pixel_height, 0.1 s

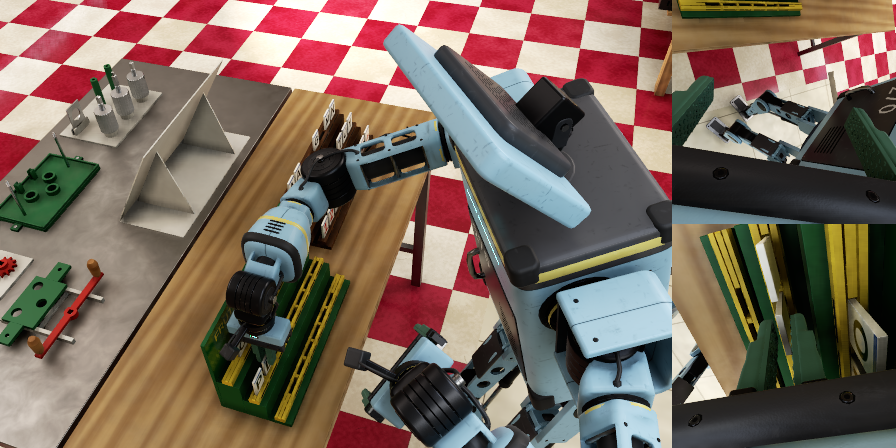R -190 1139 708, 1 100 0, -95 0 32, 13. L 49 839 504, -14 71 69, 65 -46 60, 110. Base. Camera 1253, -3 73 68, 100 4 0

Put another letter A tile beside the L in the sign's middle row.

R264348136 L395363414 B500500500
